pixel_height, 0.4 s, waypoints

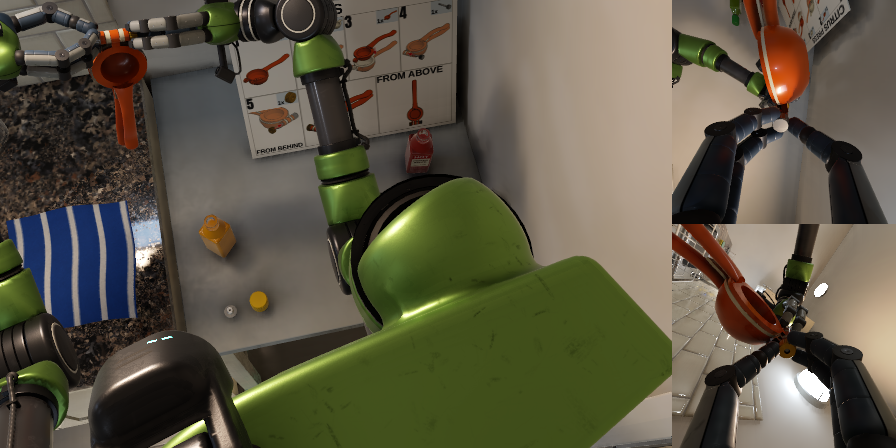R -272 862 579, -90 -27 -33, 42 -72 -55, 8, tips 0 -12 145, 12 12 146, -12 14 146. L -332 839 561, 92 25 30, -31 -1 95, 4, tips 0 11 145, 12 -13 146, -12 -7 146. Base. Camera 1347, 0 94 33, 100 0 0

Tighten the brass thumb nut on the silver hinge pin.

R137033486500500500492t500499500i500500501m500499500 L086035508500500500496t500481491i500519491m500512495
